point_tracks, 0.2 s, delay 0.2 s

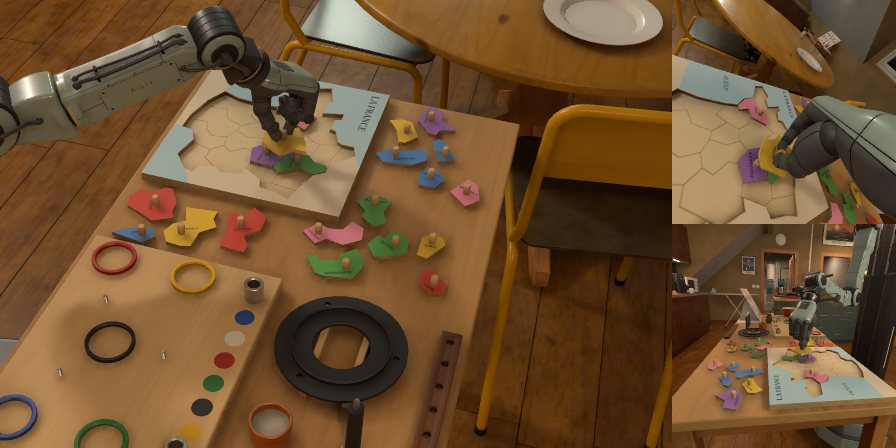R -87 -158 1546, -1 73 69, 79 -41 45, 0, tips 20 42 148, 22 68 150, 8 54 76, -14 52 67. Base. Camera 1019, 4 -73 -68
0: (280.4, 67.0, 1.463)
1: (277.5, 130.0, 1.541)
2: (287.3, 125.5, 1.550)
3: (0.020, 0.042, 0.148)
4: (0.022, 0.068, 0.150)
5: (0.008, 0.054, 0.076)
6: (-0.014, 0.052, 0.067)
base: (0.000, 0.000, 0.000)

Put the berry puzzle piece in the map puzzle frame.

0: (282.7, 53.5, 1.507)
1: (280.7, 115.6, 1.585)
2: (286.4, 109.2, 1.598)
3: (0.021, 0.051, 0.146)
4: (0.023, 0.059, 0.147)
6: (-0.014, 0.051, 0.068)
